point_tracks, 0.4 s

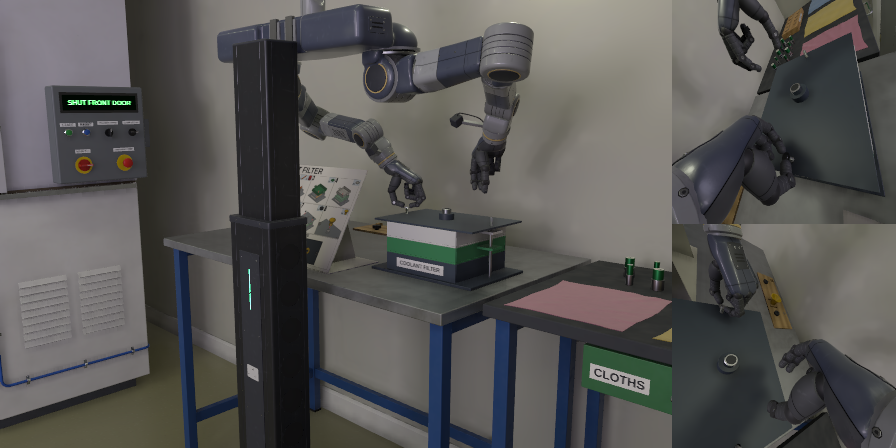R 374 -97 1592, 1 99 17, -2 -17 99, 52, tips 15 13 124, 23 80 126, 7 80 125, -10 41 66, -22 40 59. L 198 -42 1715, 1 99 17, -98 -3 22, 3, tips 18 -33 107, 19 -59 108, 6 -44 68, -10 -42 60, -21 -41 55. Base. Camera 1270, -1 -99 -17
0: (481.4, 138.3, 1.572)
1: (483.7, 186.9, 1.557)
2: (476.7, 183.7, 1.628)
3: (0.015, 0.013, 0.124)
4: (0.023, 0.080, 0.126)
5: (0.007, 0.080, 0.125)
6: (-0.010, 0.041, 0.066)
7: (-0.022, 0.040, 0.059)
10: (406.7, 164.7, 1.695)
11: (402.2, 207.9, 1.718)
12: (410.6, 208.1, 1.713)
13: (0.018, -0.033, 0.107)
14: (0.019, -0.059, 0.108)
15: (0.006, -0.044, 0.068)
16: (-0.010, -0.042, 0.060)
17: (-0.021, -0.041, 0.055)
base: (0.000, 0.000, 0.000)

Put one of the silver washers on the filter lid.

0: (481.4, 138.3, 1.572)
1: (483.7, 186.8, 1.557)
2: (476.7, 183.7, 1.628)
3: (0.015, 0.014, 0.124)
6: (-0.010, 0.041, 0.065)
7: (-0.021, 0.040, 0.058)
10: (406.5, 165.3, 1.695)
11: (402.6, 208.5, 1.717)
12: (409.8, 208.7, 1.713)
13: (0.018, -0.035, 0.105)
14: (0.019, -0.055, 0.106)
15: (0.006, -0.044, 0.067)
